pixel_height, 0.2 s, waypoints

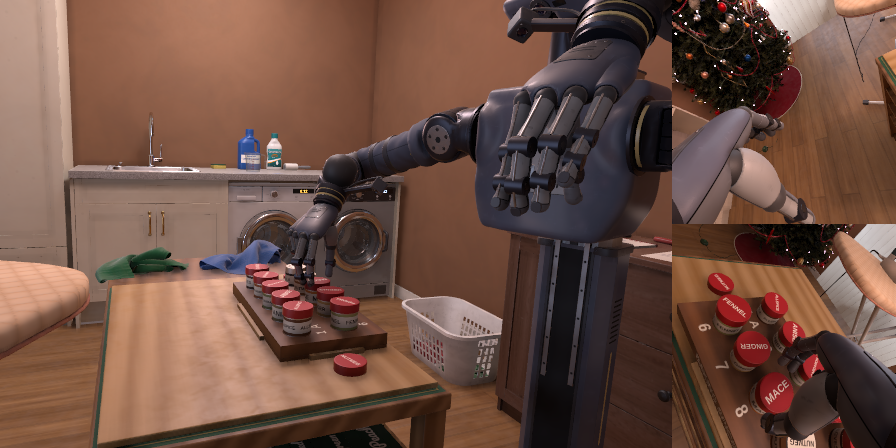R -25 243 906, 4 100 -3, -52 0 -85, 60, tips 15 9 124, 24 84 126, 6 84 125, -10 40 60, -22 40 54. L 182 33 421, 0 100 0, 76 0 65, 96, tips 15 12 123, 21 -106 124, 4 -106 125, -13 -107 122, -28 -104 102. Base. Camera 334, 1 16 99, 100 -4 0

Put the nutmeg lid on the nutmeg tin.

R325273110500500500499t500501500i500499500m500501500r500500503l501499505 L543194301 B500500500
